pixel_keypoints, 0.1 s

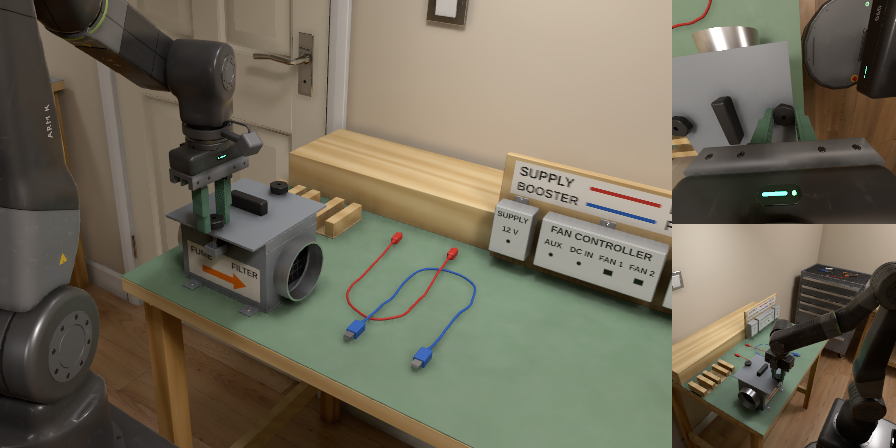R -182 -7 953, -4 88 47, -59 36 -73, 29. Base. Camera 588, 4 -88 -47

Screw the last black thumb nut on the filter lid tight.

R373379500384490486371494515 B500500500
